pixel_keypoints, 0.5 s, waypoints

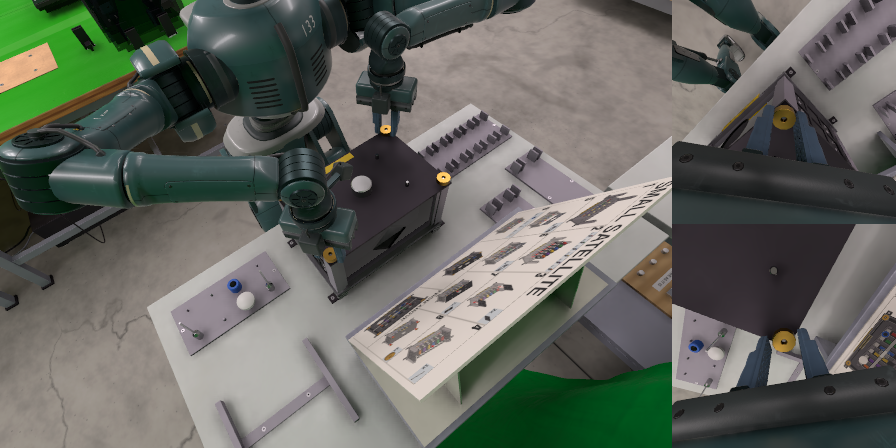R -11 51 643, 16 53 84, 94 17 -28, 32. L 109 -209 792, 11 53 84, 93 25 -28, 24. Base. Camera 763, -11 -53 -84

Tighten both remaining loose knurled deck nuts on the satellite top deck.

R479486501482556479504527523 L549284498553357503544354494 B500500500
